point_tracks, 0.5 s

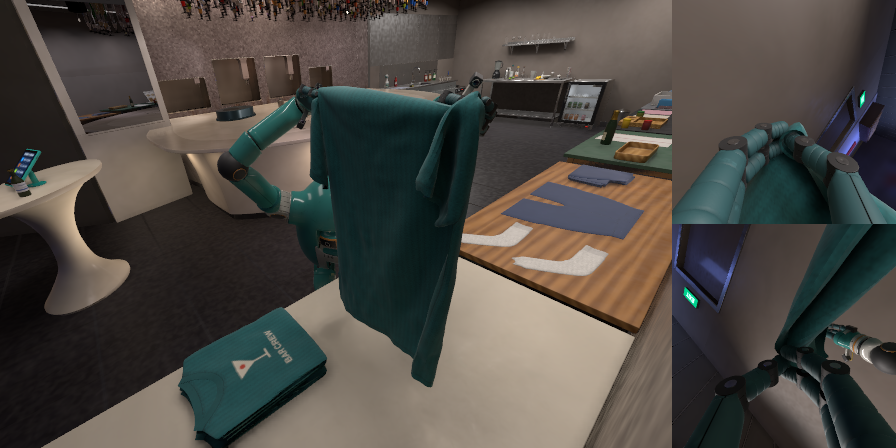R -42 -307 728, 22 30 -93, 85 40 33, 0, tips 0 -3 145, 12 5 148, -12 3 146. L 209 -172 453, -5 27 -96, -87 -48 -8, 0, tips 0 8 146, 12 -3 147, -12 -5 147. Base. Camera 788, -6 -87 -48
0: (310.2, 99.1, 0.840)
1: (313.9, 92.9, 0.725)
2: (321.2, 97.4, 0.732)
3: (0.000, -0.003, 0.145)
4: (0.012, 0.005, 0.148)
5: (-0.012, 0.003, 0.146)
10: (450.1, 114.4, 0.568)
11: (469.7, 104.6, 0.452)
12: (480.9, 111.5, 0.454)
13: (0.000, 0.008, 0.146)
14: (0.012, -0.003, 0.147)
15: (-0.012, -0.005, 0.147)
base: (0.000, 0.000, 0.000)

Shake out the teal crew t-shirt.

0: (310.1, 99.2, 0.840)
1: (313.8, 92.8, 0.725)
2: (321.1, 97.4, 0.732)
3: (0.000, 0.024, 0.128)
4: (0.012, -0.019, 0.134)
5: (-0.012, -0.019, 0.134)
10: (450.0, 114.5, 0.568)
11: (469.6, 104.6, 0.452)
12: (480.9, 111.5, 0.454)
13: (0.000, -0.020, 0.128)
14: (0.012, 0.020, 0.134)
15: (-0.012, 0.016, 0.134)
